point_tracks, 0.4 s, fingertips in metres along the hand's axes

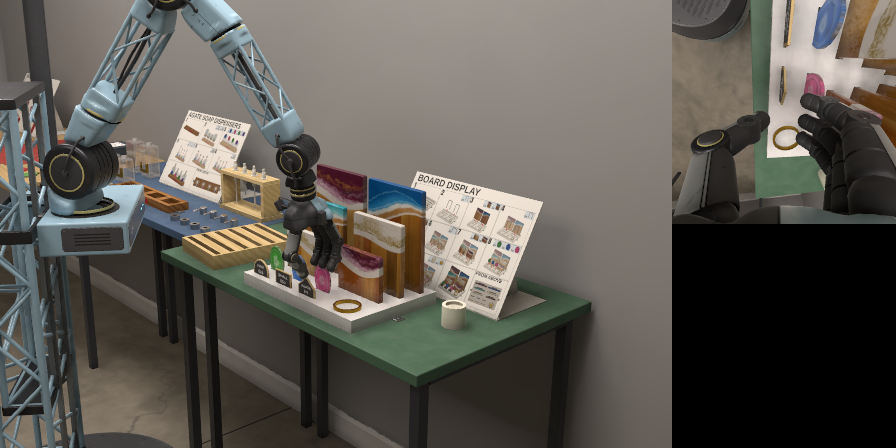R -55 98 2056, 11 91 39, 73 -34 60, 38, tips 0 -31 176, 30 30 178, 0 30 178, -30 30 178. Base. Camera 812, 0 -96 -29
0: (305.8, 218.0, 2.009)
1: (302.9, 268.5, 2.039)
2: (320.8, 259.6, 2.073)
3 thumb: (0.000, -0.031, 0.176)
4 index: (0.030, 0.030, 0.178)
5 middle: (0.000, 0.030, 0.178)
6 ring: (-0.030, 0.030, 0.178)
base: (0.000, 0.000, 0.000)

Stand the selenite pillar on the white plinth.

0: (329.9, 207.0, 1.960)
1: (323.4, 262.5, 1.972)
2: (344.7, 247.1, 2.041)
3 thumb: (0.000, -0.049, 0.176)
4 index: (0.030, 0.047, 0.178)
5 middle: (0.000, 0.047, 0.178)
6 ring: (-0.030, 0.047, 0.178)
